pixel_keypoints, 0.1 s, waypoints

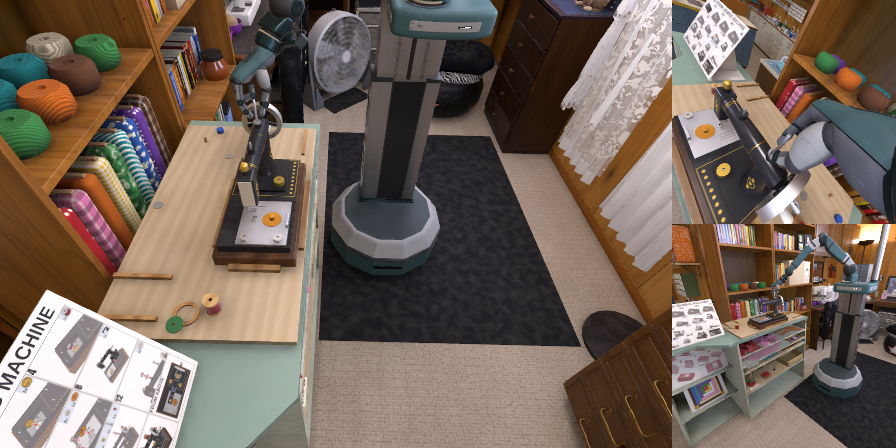R -187 -260 860, 6 81 58, -89 30 -33, 3, tips 16 34 123, 16 60 124, 7 44 64. Base. Camera 1606, 2 -66 -75

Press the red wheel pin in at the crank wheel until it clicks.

R408237492425320494412324492t499500500i499501501m500499509 B499500499
